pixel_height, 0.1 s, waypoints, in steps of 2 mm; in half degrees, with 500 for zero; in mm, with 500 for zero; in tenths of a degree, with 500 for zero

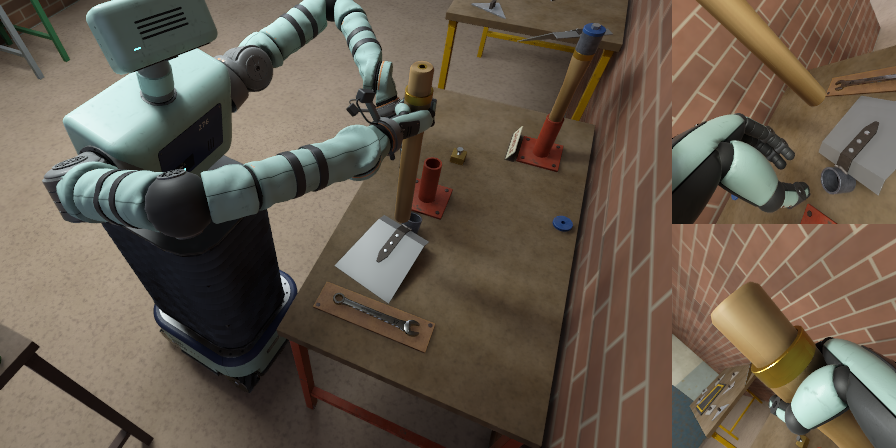R 136 512 708, 10 11 99, 99 9 -11, 0, tips 11 33 100, 19 49 101, 5 41 102. L 131 766 809, 3 100 -5, -57 6 82, 26, tips 13 -20 104, 18 -59 105, 4 -59 105. Base. Camera 1657, -2 78 62, 100 3 0

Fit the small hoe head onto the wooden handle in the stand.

R416095573500499500500t505526487i499490497m499492496 L397160445501500500501t500500500i500499500m500500500 B501499500
